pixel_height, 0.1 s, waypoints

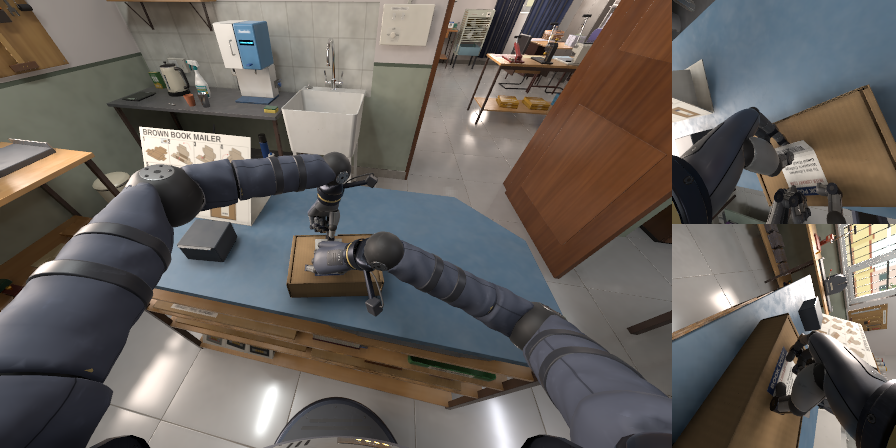R -19 514 335, -2 88 48, -100 -1 -2, 22, tips 16 21 106, 17 72 107, 6 43 74, -10 40 66, -22 39 59. L -19 492 408, 0 81 -58, 30 -55 -78, 0, tips 14 -36 124, 16 -54 125, 7 -45 63, -10 -43 56, -22 -41 51. Base. Head 0 46. Camera 589, 0 72 70, 100 0 0

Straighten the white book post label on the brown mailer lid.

R329268071500500499501t500500500i500500501m500500500r500500500l500500500 L328240098500499499528t501516500i498469497m500501509r500502508l500502506 B500500500 E497499
